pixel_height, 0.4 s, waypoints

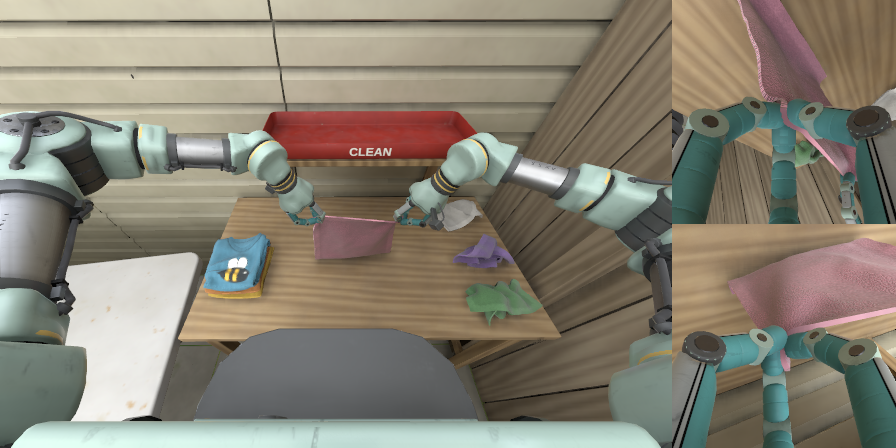R 184 462 426, -37 92 14, -75 -38 53, 0, tips 0 -6 142, 1 7 141, -9 -4 142. L -58 461 429, 37 92 13, 1 -14 99, 0, tips 0 10 143, 5 -3 141, -6 -3 141. Base. Head 0 48. Camera 700, 0 75 66, 100 0 0

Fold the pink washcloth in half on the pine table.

R401239206500500500532t500523483i476479473m534491472 L314238206500500500529t500475482i473516474m528516474 B500500500
